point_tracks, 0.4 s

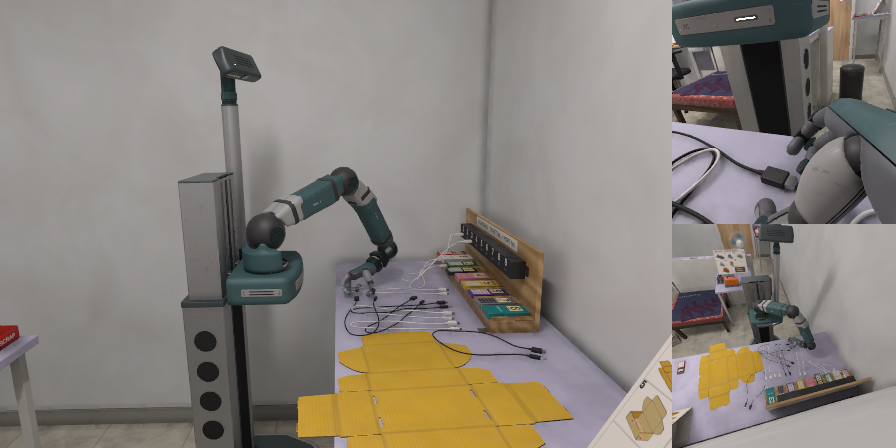R 77 247 1599, -2 80 -60, -100 -3 -1, 32, tips 16 14 114, 16 78 110, 6 44 75. Base. Camera 580, -3 -98 -20
0: (356.9, 264.8, 1.672)
1: (364.8, 294.5, 1.600)
2: (349.7, 294.0, 1.599)
3: (0.016, 0.014, 0.114)
4: (0.016, 0.078, 0.110)
5: (0.006, 0.044, 0.075)
base: (0.000, 0.000, 0.000)

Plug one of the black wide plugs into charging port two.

0: (354.9, 267.3, 1.668)
1: (361.5, 297.0, 1.596)
2: (350.8, 297.3, 1.597)
3: (0.017, 0.024, 0.106)
4: (0.017, 0.069, 0.108)
5: (0.006, 0.044, 0.074)
